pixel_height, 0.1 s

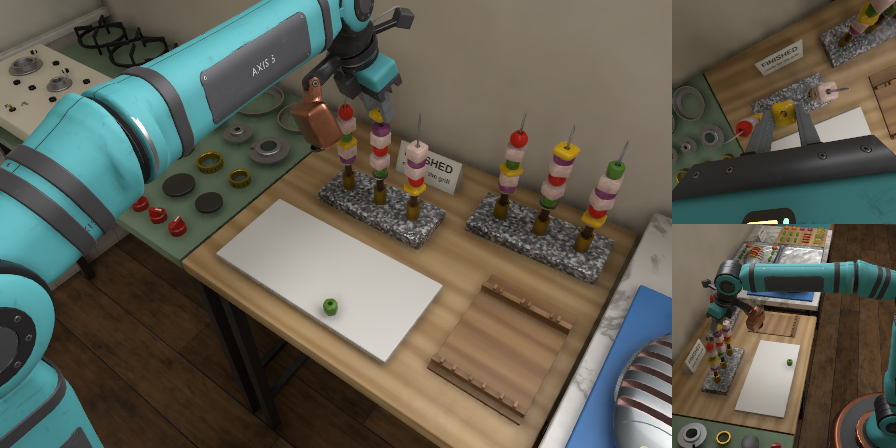R 44 498 727, 27 93 23, 64 0 -77, 30. Camera 737, -4 73 69, 100 6 0

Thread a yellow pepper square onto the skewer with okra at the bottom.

R378116223500500500498
